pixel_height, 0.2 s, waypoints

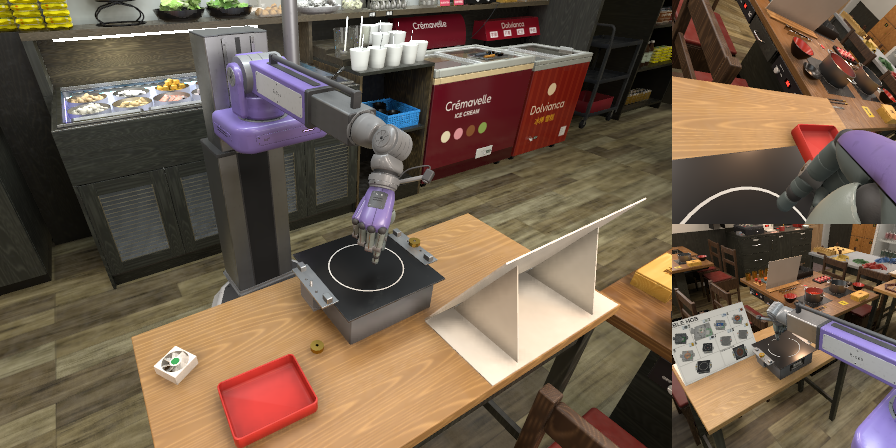R 90 517 695, -1 100 0, -36 0 -93, 17, tips 15 22 122, 15 73 123, 6 36 86, -9 31 78, -18 32 70. Base. Camera 668, 0 54 84, 100 0 0

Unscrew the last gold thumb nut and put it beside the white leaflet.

R390242151501544500500i500500500m500500500r500499499l500500500 B500500500
